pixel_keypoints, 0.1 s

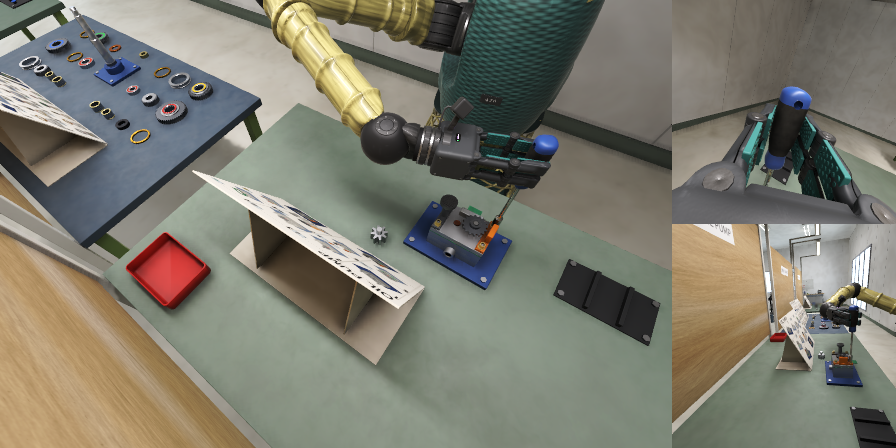R 307 -96 504, 96 22 -18, -28 82 -49, 32. Base. Camera 674, -8 -52 -85

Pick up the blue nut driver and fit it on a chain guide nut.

R614389505690394500691422510 B500500500
